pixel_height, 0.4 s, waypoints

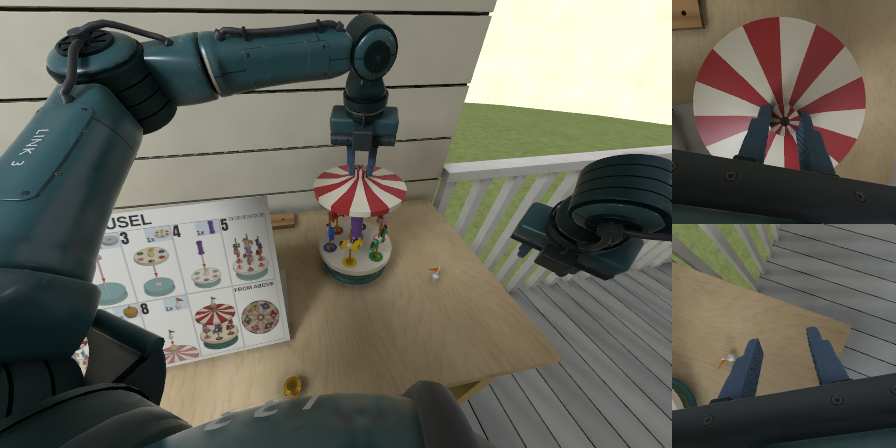R 351 297 261, 39 85 36, 68 0 -73, 46. L 51 219 439, 4 97 26, 99 0 -12, 26. Base. Head 20 40. Camera 499, 0 64 77, 100 0 0

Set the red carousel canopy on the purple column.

R546255212 L359175264500500500474 B500500500
